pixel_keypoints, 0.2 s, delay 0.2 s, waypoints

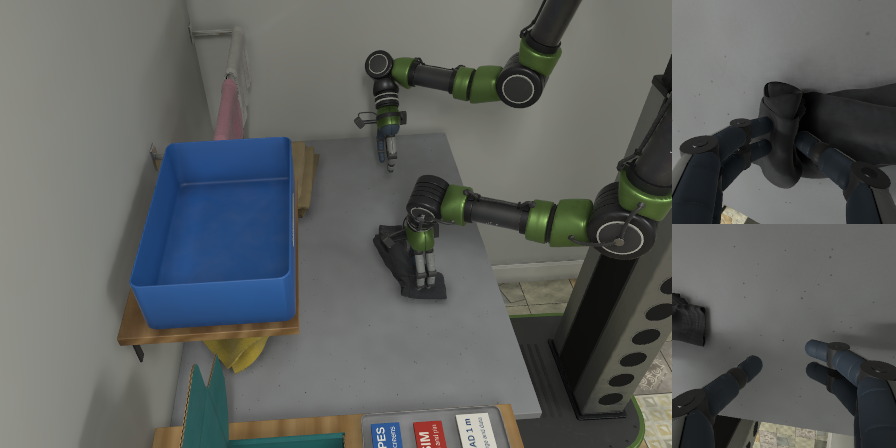R 137 -164 1490, 5 83 55, -12 -54 83, 39, tips 0 -29 145, 12 28 146, -12 28 146. L 189 123 1277, 8 90 43, -17 -41 89, 19, tips 0 18 145, 12 -19 146, -12 -18 146. Base. Camera 1001, -3 -73 -68

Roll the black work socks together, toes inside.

R552341499553414498549397502t500500500i500500500m500500500 L587519478581572493584584507t500493498i500507498m500507498 B500500500
